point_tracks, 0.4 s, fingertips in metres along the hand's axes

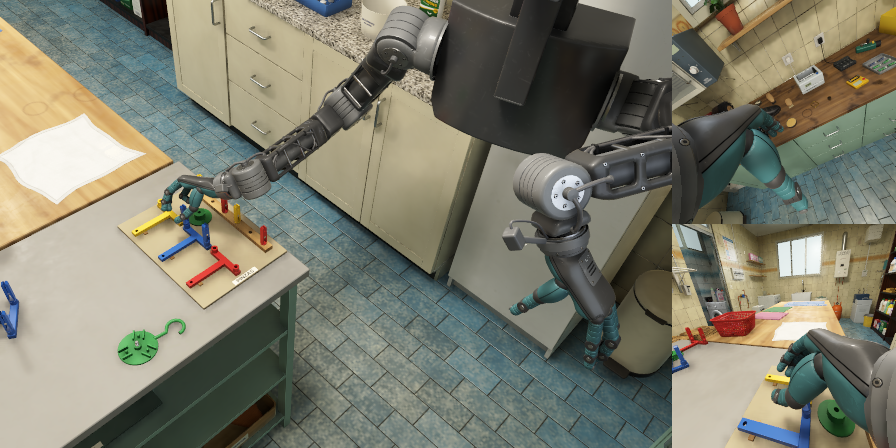R -388 -28 1447, -62 74 26, -68 -67 30, 28, tips 15 25 124, 23 68 126, 6 68 125, -10 41 62. L 302 151 839, -18 69 70, -77 -54 34, 96, tips 15 12 123, 21 -106 124, 4 -106 125, -13 -107 122. Base. Camera 1149, 8 -69 -72
0: (200.5, 173.1, 1.415)
1: (178.3, 218.1, 1.440)
2: (166.4, 204.7, 1.454)
3 thumb: (0.015, 0.025, 0.124)
4 index: (0.023, 0.068, 0.126)
5 middle: (0.006, 0.068, 0.125)
6 ring: (-0.010, 0.041, 0.062)
10: (594.6, 277.8, 0.755)
11: (516.8, 307.7, 0.858)
12: (591.5, 358.3, 0.819)
13 thumb: (0.015, 0.012, 0.123)
14 index: (0.021, -0.106, 0.124)
15 middle: (0.004, -0.106, 0.125)
16 ring: (-0.013, -0.107, 0.122)
base: (0.000, 0.000, 0.000)

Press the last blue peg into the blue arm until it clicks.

0: (197.9, 178.7, 1.410)
1: (176.1, 223.3, 1.439)
2: (164.1, 209.6, 1.452)
6 ring: (-0.010, 0.040, 0.065)
10: (594.5, 277.8, 0.755)
11: (516.7, 307.7, 0.859)
12: (591.4, 358.2, 0.819)
